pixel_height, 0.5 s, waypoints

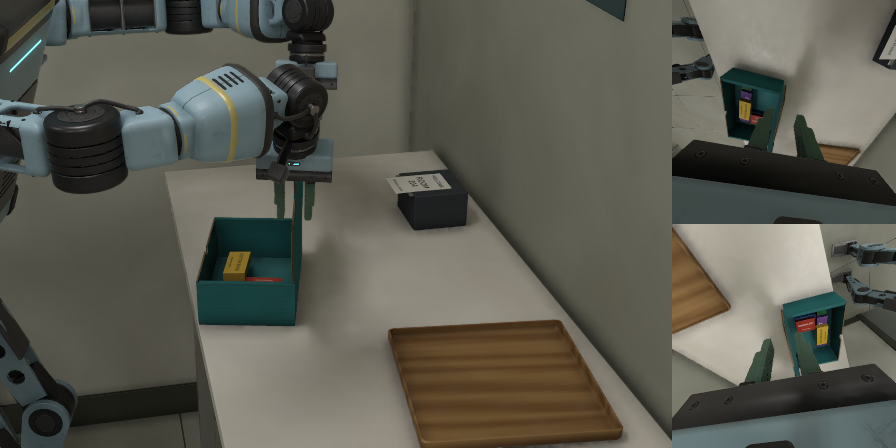R -58 699 1486, -2 97 25, -100 -3 2, 30. L -50 699 1836, -2 97 -24, 100 2 -1, 30. Base. Camera 937, 0 44 90, 100 -1 0

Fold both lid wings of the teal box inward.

R291233192499501500500 L300155189500500500500 B500500500
